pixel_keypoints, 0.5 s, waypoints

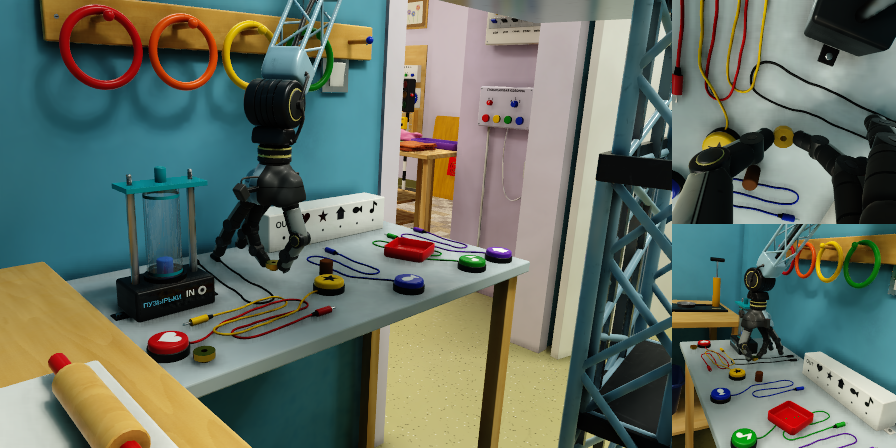R -115 62 1022, -4 97 26, -83 -18 52, 22, tips 0 -25 175, 30 107 170, 0 21 177, -30 108 169. Camera 370, 3 -97 -25

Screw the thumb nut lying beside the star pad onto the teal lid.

R416350447422455453410452445t500513495i500492504m500480493r500489506
